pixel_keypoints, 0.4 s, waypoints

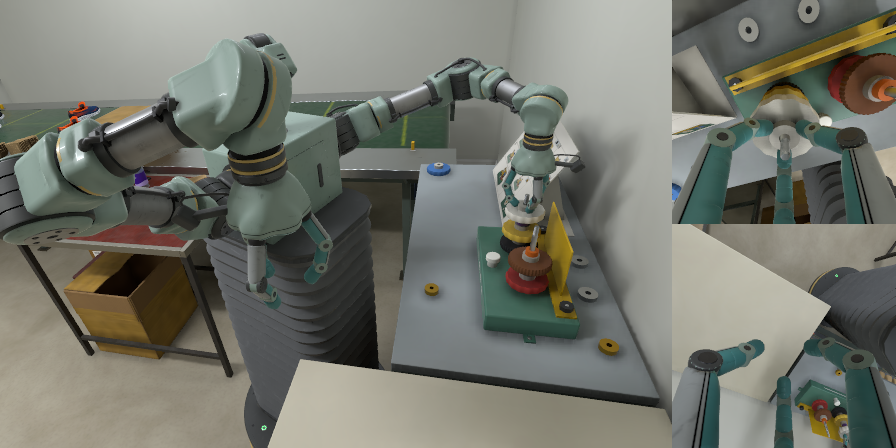R -66 71 518, 9 84 54, 27 -55 79, 52, tips 0 -34 146, 30 17 146, -29 17 146. L 467 -51 998, 10 84 54, -5 55 -84, 30, tips 0 24 146, 20 -11 146, -20 -11 146. Base. Camera 736, -10 -84 -54

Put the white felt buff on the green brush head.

R430459500436608504456557497t500501500i500500500m500500500 L695403503691480498683461508t500507500i507496500m493496500 B500500500
